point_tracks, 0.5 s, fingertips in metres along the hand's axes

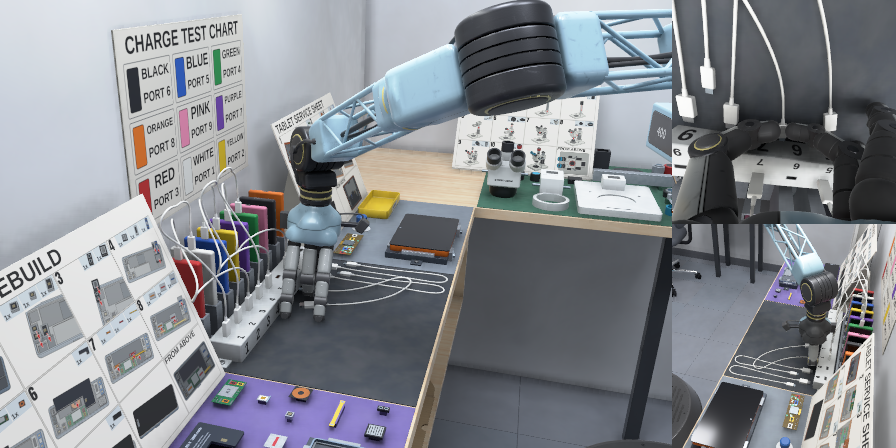R -48 125 1253, -6 95 32, -11 31 -94, 5, tips 0 -16 158, 30 110 168, 0 12 160, -30 108 170. Base. Camera 574, 1 -93 -36
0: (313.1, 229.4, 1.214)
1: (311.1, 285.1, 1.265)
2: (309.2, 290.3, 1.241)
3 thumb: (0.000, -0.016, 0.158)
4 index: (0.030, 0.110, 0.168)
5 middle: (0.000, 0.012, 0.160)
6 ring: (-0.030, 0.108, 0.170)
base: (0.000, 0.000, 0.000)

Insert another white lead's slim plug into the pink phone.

0: (313.2, 221.5, 1.208)
1: (311.0, 278.1, 1.257)
2: (309.6, 282.3, 1.238)
3 thumb: (0.000, -0.011, 0.156)
4 index: (0.030, 0.097, 0.176)
5 middle: (0.000, 0.004, 0.156)
6 ring: (-0.030, 0.097, 0.176)
